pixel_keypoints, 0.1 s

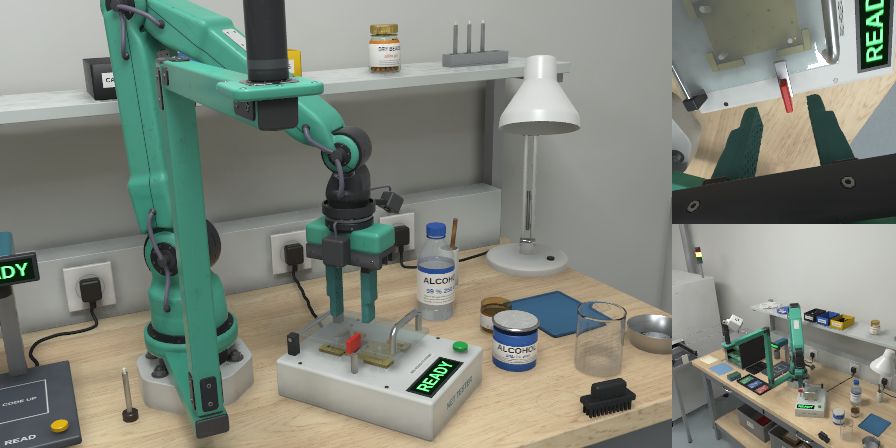R 22 116 991, 4 95 30, 85 12 -51, 38. Camera 560, -4 -95 -30

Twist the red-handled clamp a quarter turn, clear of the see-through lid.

R512512501
